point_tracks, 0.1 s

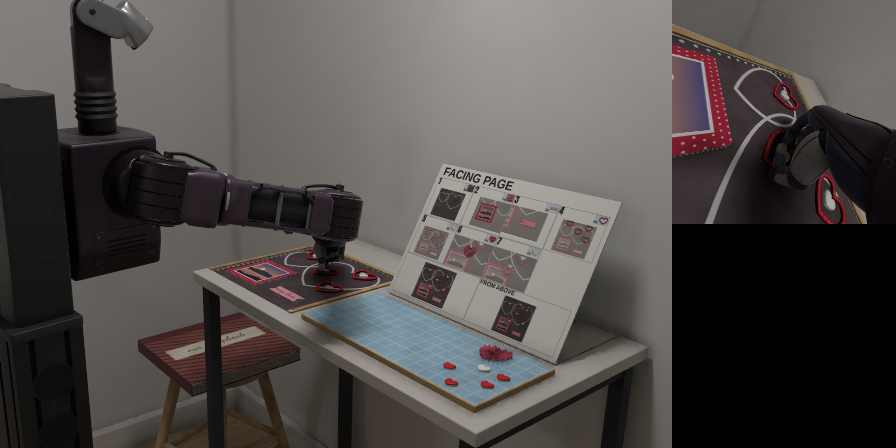R -27 111 1670, -1 96 29, 17 -29 94, 8, tips 15 24 90, 15 53 92, 5 37 54, -9 35 48, -18 35 44. Base. Camera 564, 1 -96 -27
0: (323.3, 221.2, 1.635)
1: (322.0, 273.1, 1.657)
2: (324.2, 268.8, 1.684)
3: (0.015, 0.024, 0.090)
4: (0.015, 0.053, 0.092)
5: (0.005, 0.037, 0.054)
6: (-0.009, 0.035, 0.048)
7: (-0.018, 0.035, 0.044)
base: (0.000, 0.000, 0.000)

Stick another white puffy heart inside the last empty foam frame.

0: (323.3, 221.7, 1.635)
1: (322.3, 273.0, 1.661)
2: (323.9, 269.9, 1.680)
3: (0.014, 0.027, 0.089)
4: (0.016, 0.048, 0.090)
5: (0.005, 0.037, 0.055)
6: (-0.009, 0.035, 0.049)
